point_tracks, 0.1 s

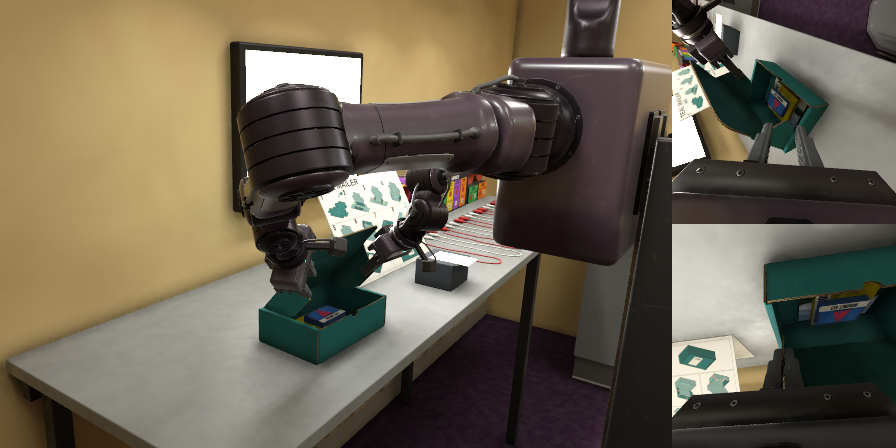R 72 103 1281, -56 59 58, -63 16 -76, 2. L -52 106 1034, 20 49 85, -19 87 -45, 30. Base. Camera 1474, 3 -97 -25
0: (399.7, 238.2, 1.211)
1: (369.6, 267.6, 1.290)
2: (363.8, 269.7, 1.273)
10: (289.0, 251.7, 0.931)
11: (303.4, 293.7, 1.022)
12: (309.3, 268.5, 1.045)
base: (0.000, 0.000, 0.000)

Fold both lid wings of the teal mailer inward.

0: (399.8, 238.5, 1.211)
1: (369.1, 267.4, 1.289)
2: (363.8, 269.3, 1.274)
10: (268.8, 260.0, 0.931)
11: (303.0, 289.7, 1.025)
12: (301.7, 261.0, 1.044)
